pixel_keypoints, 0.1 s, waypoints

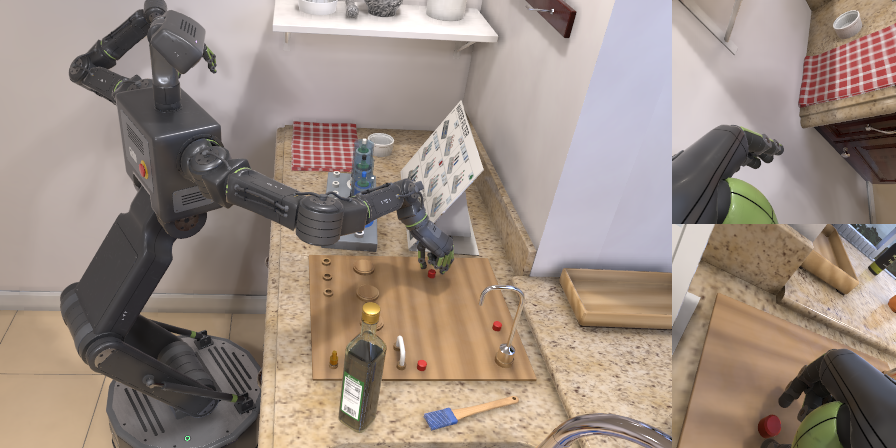R 245 108 1604, -6 82 57, 93 25 -26, 19, tips 15 24 125, 15 72 125, 6 43 74, -10 40 66, -21 39 59. L -439 -476 1991, -6 82 57, -83 27 -48, 96, tips 15 12 123, 21 -106 124, 4 -106 125, -13 -107 122, -28 -104 102. Base. Camera 1022, 7 -82 -57

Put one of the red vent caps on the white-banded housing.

R602511504589565504600569506t500508500i500494500m500500500r500500500l500500500 L358216500343277500377268500 B500500500
